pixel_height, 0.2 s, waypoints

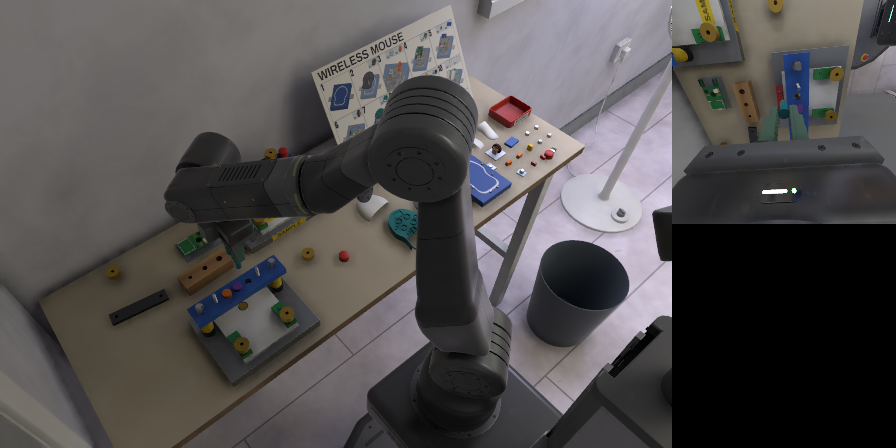R -202 786 580, -1 100 0, 62 1 -78, 15. Base. Camera 945, -2 77 63, 100 2 0

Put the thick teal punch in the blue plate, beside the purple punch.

R241260157499500500485 B500500500
